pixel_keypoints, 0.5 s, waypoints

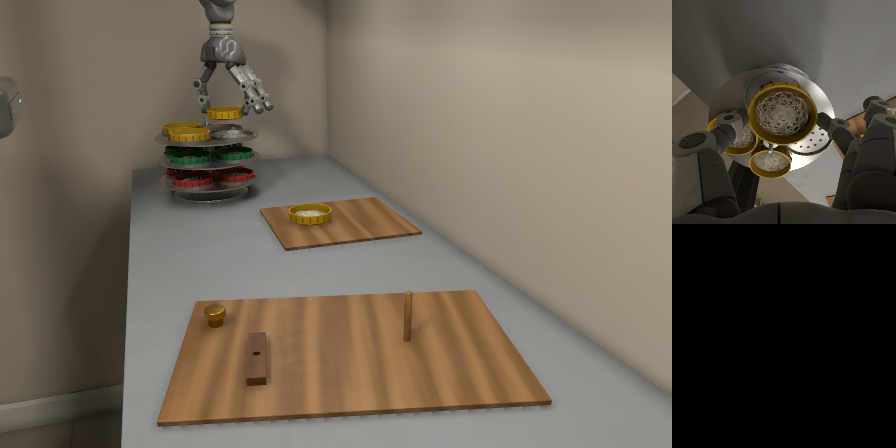R -288 -309 1526, 0 95 33, 95 10 -30, 91, tips 0 -60 176, 30 108 169, 0 54 178, -30 108 170. Base. Camera 434, -1 -94 -33

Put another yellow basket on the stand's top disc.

R383255505369325504402326507t500504500i500501499m500495500r500501499 B500500499
